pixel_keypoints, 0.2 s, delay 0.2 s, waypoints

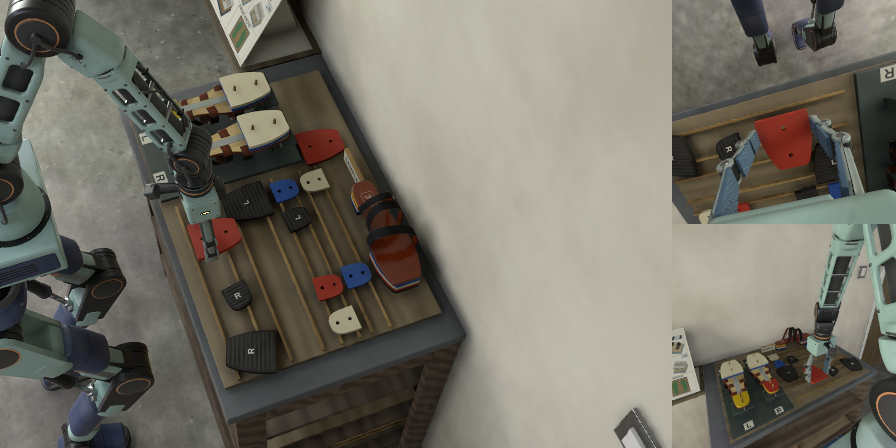R -263 23 1788, -4 53 85, -37 -79 48, 84. Base. Camera 1612, 5 -53 -84

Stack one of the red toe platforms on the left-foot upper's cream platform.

R372383509384465510370409508 B500499500
